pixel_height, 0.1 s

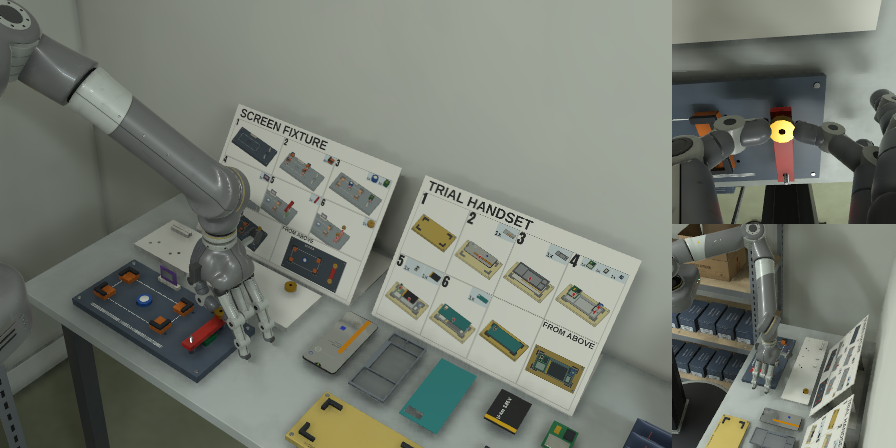R -144 915 972, 0 100 0, 76 0 -65, 19, tips 0 -24 158, 30 95 176, 0 18 160, -30 95 176. Base. Camera 964, 5 58 82, 100 -8 0

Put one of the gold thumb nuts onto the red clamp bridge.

R220314049500545500485t500505498i500500500m500492497r500500500 B500500500
